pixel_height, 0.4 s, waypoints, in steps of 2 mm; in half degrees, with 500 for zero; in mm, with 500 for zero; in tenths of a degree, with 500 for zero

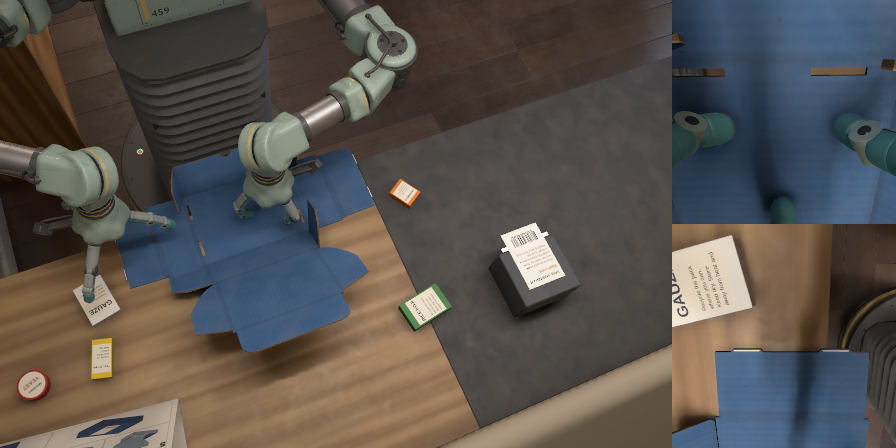R -336 1114 425, -8 99 -8, 15 9 98, 142, tips 0 -109 127, 94 54 130, -96 55 128. L -55 1167 532, 0 100 0, 78 1 -63, 68, tips 0 42 147, 37 -21 147, -36 -21 147. Base. Camera 2024, 6 92 39, 100 -6 0

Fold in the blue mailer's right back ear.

R086300445496495502500t500500499i501501498m500500499 L270209421500500499501t500499500i496500502m495498502 B500500500
